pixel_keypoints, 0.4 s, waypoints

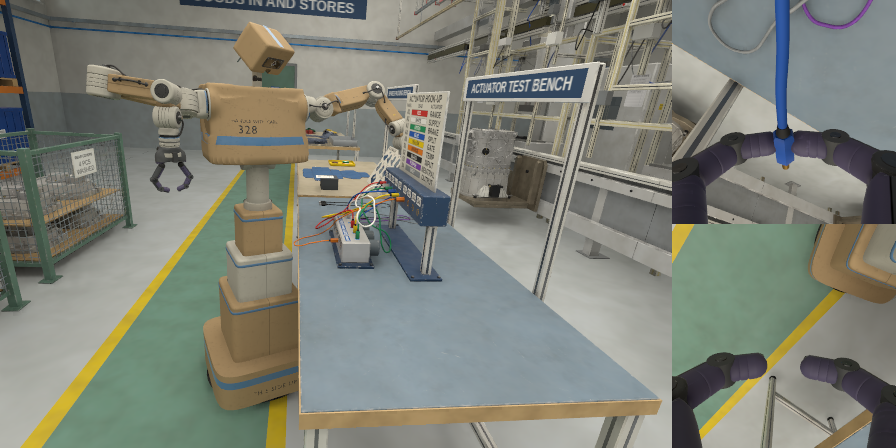R -528 -104 1203, -6 94 32, 72 -18 67, 22, tips 0 -20 130, 0 19 131. L 406 -192 1842, 40 83 38, -64 -4 77, 7, tips 0 12 128, 0 -11 130. Base. Camera 550, 5 -95 -32

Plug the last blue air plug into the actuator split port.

R335396500333452503343450497t500500500i500500500 L571376485582408477583407484t500489494i500519489 B499500500
